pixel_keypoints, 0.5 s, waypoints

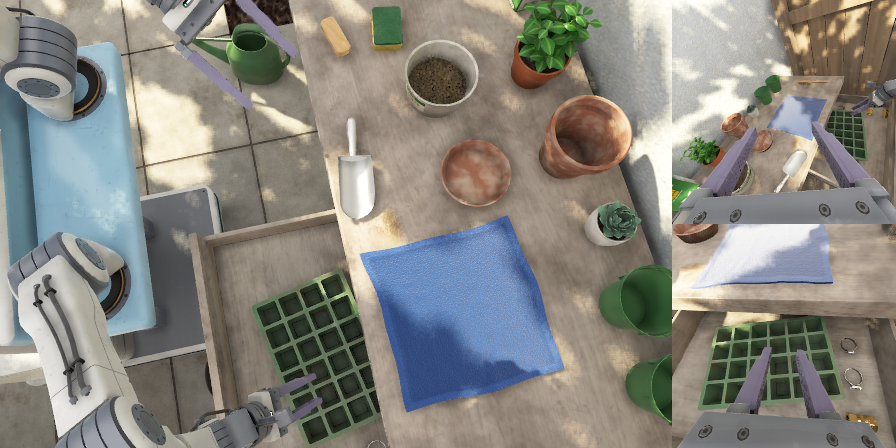R -46 320 1006, 62 -11 78, 26 96 -7, 36. L -93 -201 703, 71 62 33, -67 74 8, 80. Camera 1232, 0 -24 -97

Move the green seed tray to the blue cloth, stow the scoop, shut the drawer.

R424735599461690593471727586 L359176500
